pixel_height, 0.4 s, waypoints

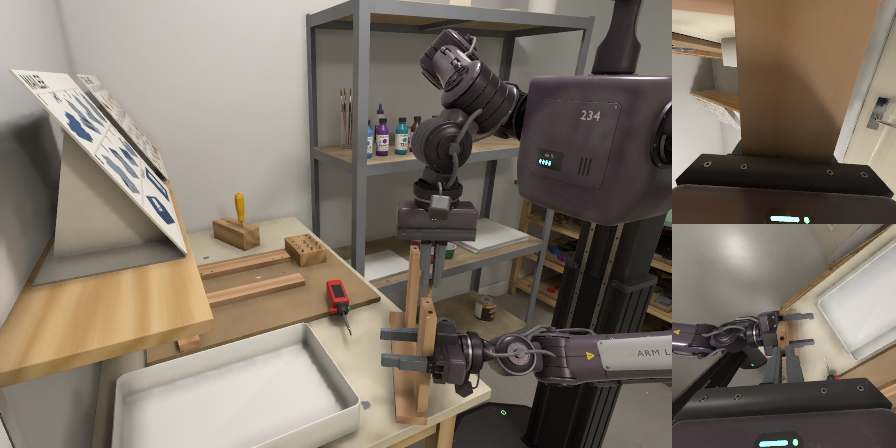R 147 295 529, 1 100 -1, -99 2 12, 6. L 87 441 547, -100 -2 9, -9 0 -100, 59. Base. Camera 574, 0 36 93, 100 1 0

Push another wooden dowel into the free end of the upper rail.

R429279276501500500494 L387347131500500500490 B500500500
